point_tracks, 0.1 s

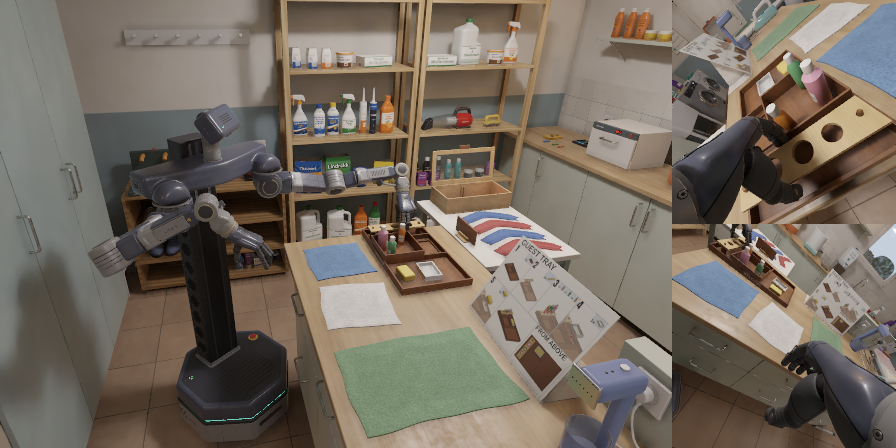R -261 123 1370, -1 90 44, 99 -7 15, 68, tips 15 6 124, 21 88 126, 4 88 125, -12 89 122, -28 91 109. L 288 3 1940, -4 89 45, -22 -44 87, 65, tips 15 -6 124, 24 -86 125, 7 -86 125, -10 -41 62, -22 -40 56. Base. Camera 927, 1 -90 -45
0: (248.4, 228.3, 1.317)
1: (237.3, 263.6, 1.364)
2: (265.7, 261.3, 1.377)
3: (0.015, 0.006, 0.124)
4: (0.021, 0.088, 0.126)
5: (0.004, 0.088, 0.125)
6: (-0.012, 0.089, 0.122)
7: (-0.028, 0.091, 0.109)
10: (402.9, 198.8, 1.886)
11: (396.6, 219.5, 1.977)
12: (403.4, 228.1, 1.903)
13: (0.015, -0.006, 0.124)
14: (0.024, -0.086, 0.125)
15: (0.007, -0.086, 0.125)
16: (-0.010, -0.041, 0.062)
17: (-0.022, -0.040, 0.056)
base: (0.000, 0.000, 0.000)

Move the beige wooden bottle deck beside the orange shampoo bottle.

0: (248.5, 228.4, 1.317)
1: (237.4, 263.7, 1.364)
2: (265.8, 261.4, 1.377)
3: (0.015, 0.005, 0.124)
6: (-0.013, 0.089, 0.122)
7: (-0.027, 0.091, 0.109)
10: (403.3, 195.1, 1.879)
11: (397.2, 216.5, 1.965)
12: (403.7, 223.9, 1.900)
13: (0.016, -0.015, 0.124)
14: (0.024, -0.082, 0.125)
15: (0.006, -0.081, 0.125)
16: (-0.010, -0.040, 0.065)
17: (-0.021, -0.039, 0.058)
